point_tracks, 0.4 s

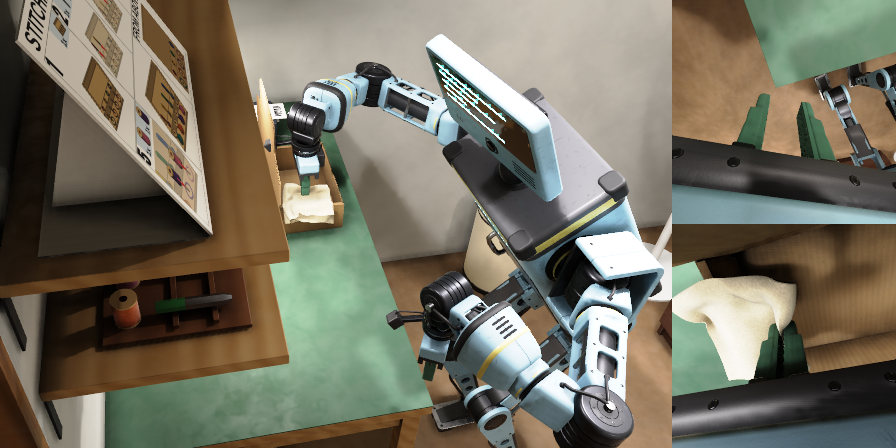R -78 -88 1787, -5 74 68, -20 -67 71, 3. L 184 278 1389, -4 73 69, 31 -64 70, 30. Base. Camera 1255, 5 -73 -68
0: (304.7, 149.4, 1.706)
1: (304.6, 191.0, 1.779)
2: (303.0, 185.1, 1.796)
10: (438.5, 327.0, 1.306)
11: (432.3, 355.7, 1.406)
12: (426.8, 375.9, 1.371)
base: (0.000, 0.000, 0.000)

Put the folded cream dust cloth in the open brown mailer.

0: (301.7, 153.4, 1.758)
1: (301.8, 193.8, 1.830)
2: (300.1, 187.6, 1.848)
